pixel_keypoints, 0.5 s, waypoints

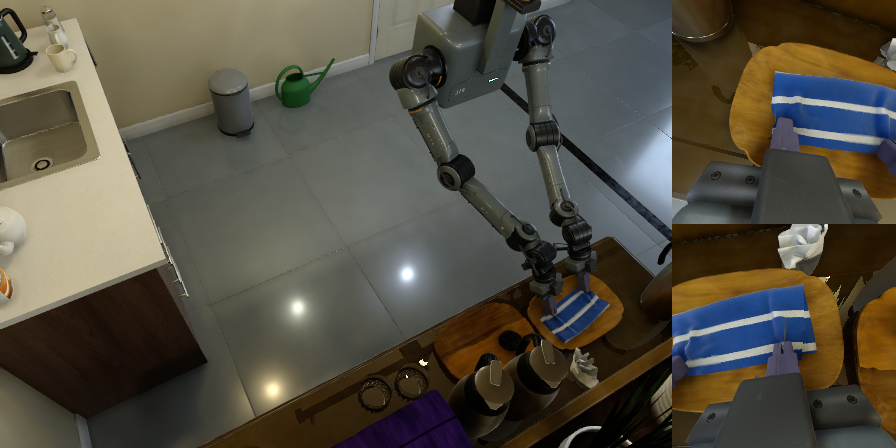R 691 276 1547, 31 88 37, -83 44 -34, 2. L 824 210 1596, 31 87 37, -83 44 -34, 0. Base. Camera 2276, 2 -59 -81

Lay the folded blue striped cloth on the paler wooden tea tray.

R705581501716622504706633498 L740547502 B500500500
